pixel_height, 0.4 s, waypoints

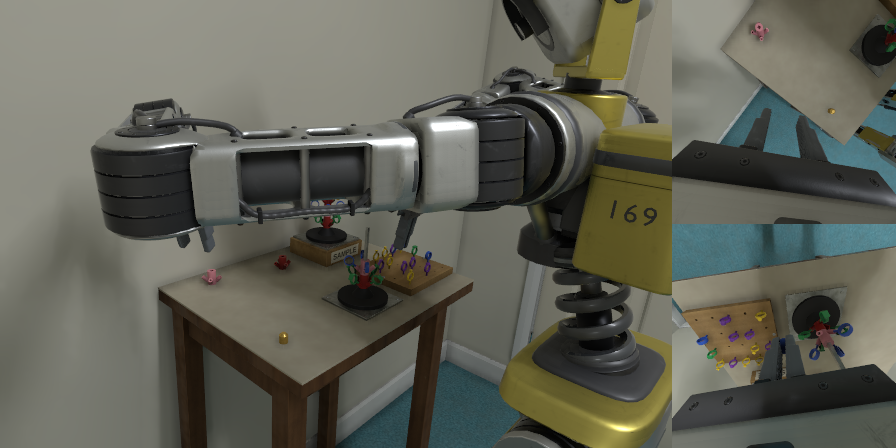R 150 333 907, -16 98 12, -60 0 -80, 7. L -216 281 726, 10 94 33, 95 0 -30, 36. Base. Camera 454, 2 31 95, 100 -5 0

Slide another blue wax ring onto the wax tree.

R395247117508426524500 L195240173 B500500500
